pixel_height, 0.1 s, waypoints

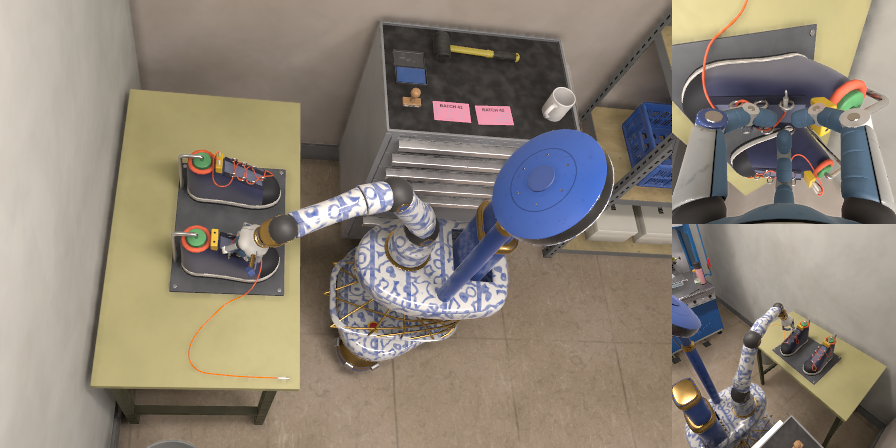R 16 1775 772, -44 88 14, -71 -44 55, 19, tips 0 -18 133, 15 8 133, -15 9 133. Base. Camera 1962, 15 89 44, 99 -17 0

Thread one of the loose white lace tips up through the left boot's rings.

R235248188521460495501t500500500i499499499m500500500 B500500500
